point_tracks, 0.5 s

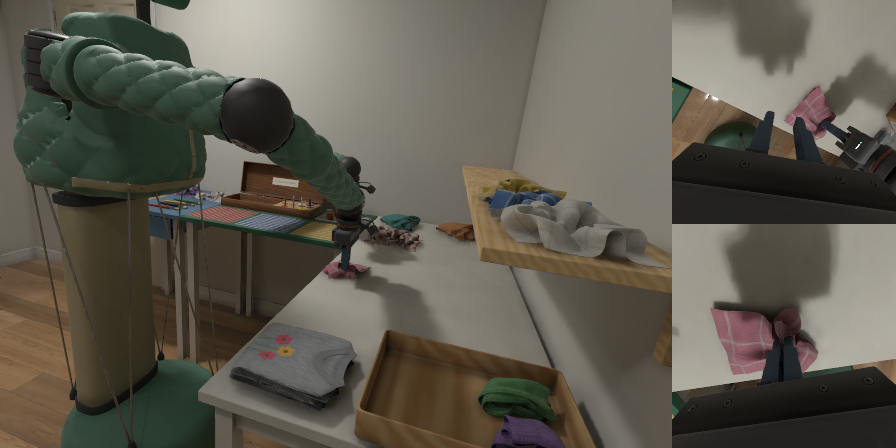R 29 128 1104, -6 96 29, -32 26 -91, 3. L 60 5 1264, 7 99 -14, 13 -15 -98, 28. Base. Camera 1213, 8 -96 -25
0: (347.0, 227.5, 1.069)
1: (345.4, 263.1, 1.114)
2: (343.2, 265.7, 1.093)
10: (349.5, 191.3, 1.280)
11: (353.2, 223.4, 1.240)
12: (350.9, 225.3, 1.287)
base: (0.000, 0.000, 0.000)

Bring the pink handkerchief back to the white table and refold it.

0: (343.7, 227.1, 1.067)
1: (342.2, 262.5, 1.114)
2: (340.2, 264.9, 1.096)
10: (336.0, 197.1, 1.292)
11: (344.5, 226.9, 1.240)
12: (339.1, 230.8, 1.285)
